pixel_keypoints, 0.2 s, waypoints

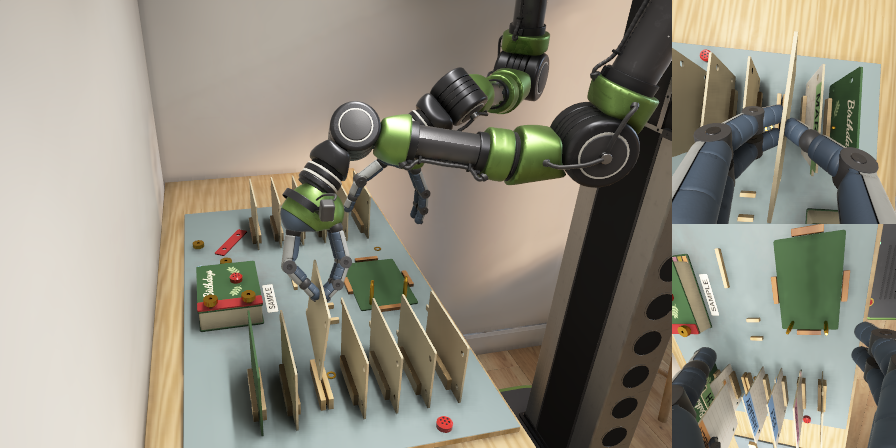R 88 -27 1036, -24 88 40, 94 11 31, 120, tips 0 -69 145, 12 68 147, -12 68 147. L -24 95 818, 9 100 2, -97 9 -21, 0, tips 0 7 144, 12 -7 146, -12 -7 146. Base. Camera 1484, 1 -88 -48

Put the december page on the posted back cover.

R571386493509465483580491491t500501501i500500500m500500500 L470413489474539490488536489t500484492i500514493m500515493 B500500500
